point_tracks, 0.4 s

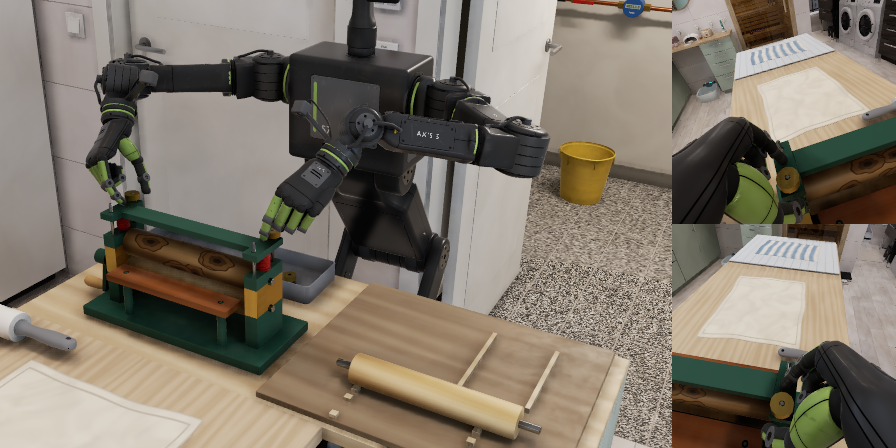R -366 -55 1447, 44 89 12, -58 38 -72, 26, tips 15 18 124, 16 74 126, 6 44 70, -10 41 61, -22 40 55. L -102 10 1326, -46 77 45, 41 -26 87, 26, tips 15 -19 124, 15 -75 125, 6 -44 69, -10 -41 61, -22 -40 55. Base. Camera 1648, 3 -90 -42
0: (99.3, 131.7, 1.432)
1: (140.7, 187.7, 1.463)
2: (121.2, 196.8, 1.430)
3: (0.015, 0.018, 0.124)
4: (0.016, 0.074, 0.126)
5: (0.006, 0.044, 0.070)
6: (-0.010, 0.041, 0.061)
7: (-0.022, 0.040, 0.055)
10: (304.9, 170.7, 1.273)
11: (279.3, 225.2, 1.346)
12: (266.0, 232.7, 1.306)
13: (0.015, -0.019, 0.124)
14: (0.015, -0.075, 0.125)
15: (0.006, -0.044, 0.069)
16: (-0.010, -0.041, 0.061)
17: (-0.022, -0.040, 0.055)
base: (0.000, 0.000, 0.000)

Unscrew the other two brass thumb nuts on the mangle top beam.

0: (119.0, 126.2, 1.404)
1: (141.0, 189.0, 1.456)
2: (117.6, 194.2, 1.436)
3: (0.015, 0.020, 0.124)
4: (0.015, 0.073, 0.126)
5: (0.006, 0.043, 0.073)
6: (-0.010, 0.041, 0.063)
7: (-0.022, 0.040, 0.058)
10: (277.4, 162.0, 1.270)
11: (282.8, 226.9, 1.336)
12: (260.0, 231.5, 1.313)
13: (0.015, -0.020, 0.124)
14: (0.015, -0.073, 0.125)
15: (0.006, -0.044, 0.074)
16: (-0.010, -0.041, 0.064)
17: (-0.021, -0.039, 0.058)
